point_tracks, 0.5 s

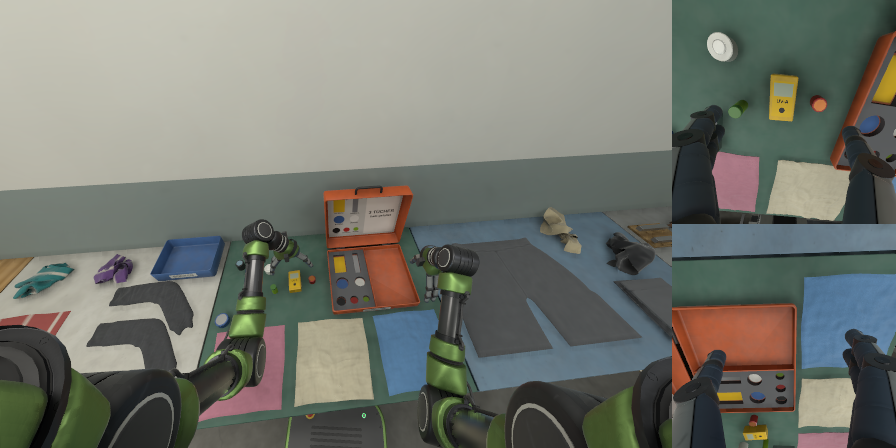R 299 192 788, 0 67 74, 17 73 -66, 126, tips 0 -75 146, 12 74 147, -12 74 147. L -174 169 876, 0 67 75, 99 -12 11, 126, tips 0 75 145, 12 -74 147, -12 -74 147. Base. Camera 900, 0 -67 -74
0: (430.9, 258.7, 0.699)
1: (411.9, 260.0, 0.837)
2: (429.2, 297.2, 0.740)
3: (0.000, -0.075, 0.146)
4: (0.012, 0.074, 0.147)
5: (-0.012, 0.074, 0.147)
10: (285.3, 248.3, 0.787)
11: (309.1, 263.6, 0.884)
12: (271.5, 268.9, 0.869)
13: (0.000, 0.075, 0.145)
14: (0.012, -0.074, 0.147)
15: (-0.012, -0.074, 0.147)
base: (0.000, 0.000, 0.000)

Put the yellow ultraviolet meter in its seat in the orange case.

0: (430.8, 258.8, 0.700)
1: (411.8, 260.1, 0.837)
2: (429.2, 297.3, 0.741)
10: (285.5, 249.2, 0.792)
11: (306.6, 264.6, 0.888)
12: (274.2, 269.2, 0.875)
13: (0.000, 0.062, 0.146)
14: (0.012, -0.061, 0.147)
15: (-0.012, -0.061, 0.147)
